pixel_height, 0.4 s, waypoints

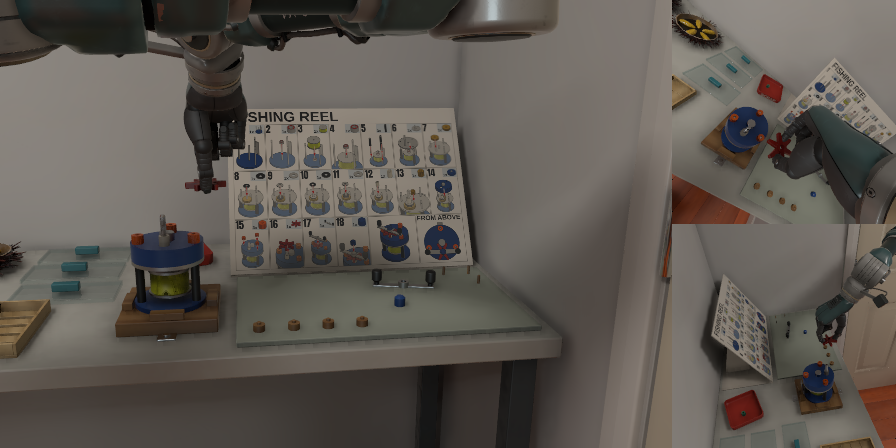R -167 156 810, 0 100 0, -21 0 98, 11, tips 15 29 124, 15 66 125, 6 45 62, -10 42 56, -22 42 51. Base. Camera 361, 0 26 97, 100 -1 0

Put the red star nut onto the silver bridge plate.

R159189187500485501489t501510497i502489497m500499501r500500500l501499501 B500500500
